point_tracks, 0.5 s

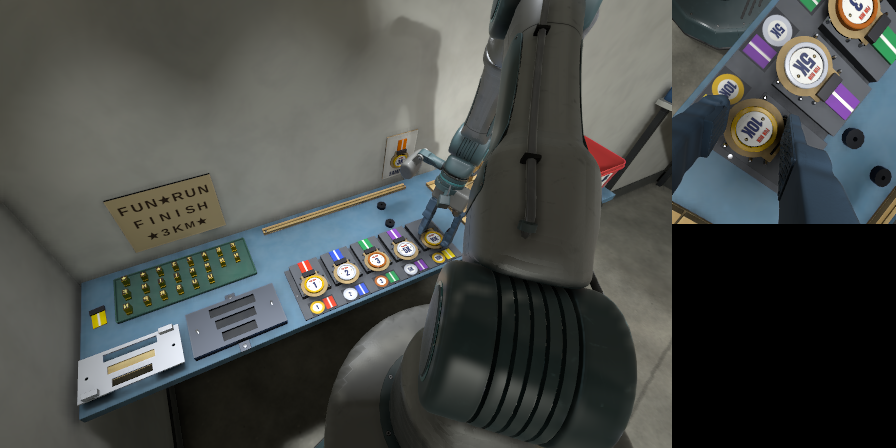R 231 14 928, -26 76 60, -75 -55 37, 51. Base. Camera 733, 0 -68 -73
0: (444.7, 190.9, 0.856)
1: (436.0, 236.2, 0.915)
2: (413.0, 221.0, 0.941)
base: (0.000, 0.000, 0.000)

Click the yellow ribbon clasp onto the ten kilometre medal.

0: (443.5, 188.6, 0.848)
1: (434.8, 234.6, 0.907)
2: (411.3, 219.5, 0.932)
